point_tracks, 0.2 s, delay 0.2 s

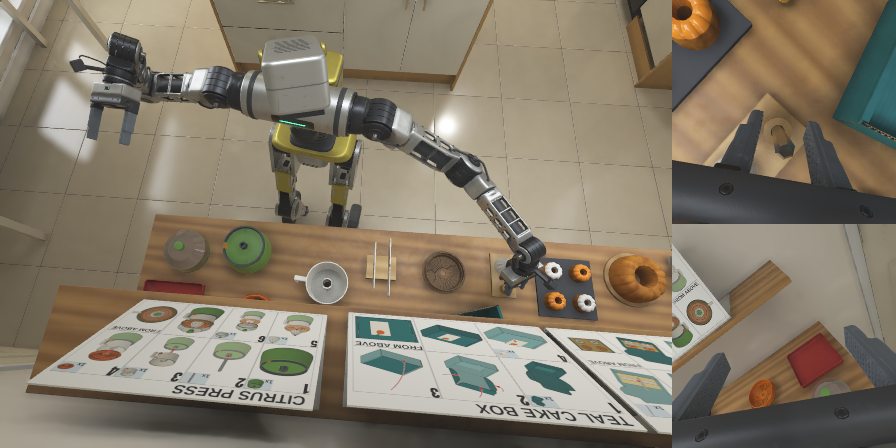R -537 -206 845, -21 98 2, -89 -20 41, 110. L 566 204 1136, 17 64 75, -90 41 -14, 40. Base. Camera 1222, 0 -32 -95
0: (117.1, 85.7, 0.842)
1: (125.2, 138.7, 0.818)
2: (90.3, 133.2, 0.871)
10: (521.8, 266.9, 1.045)
11: (505.5, 291.6, 1.131)
12: (521.3, 283.4, 1.140)
base: (0.000, 0.000, 0.000)

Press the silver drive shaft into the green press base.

0: (117.1, 85.6, 0.842)
1: (125.3, 138.6, 0.818)
2: (90.4, 133.2, 0.871)
10: (521.7, 267.0, 1.045)
11: (510.7, 288.9, 1.134)
12: (516.1, 286.2, 1.137)
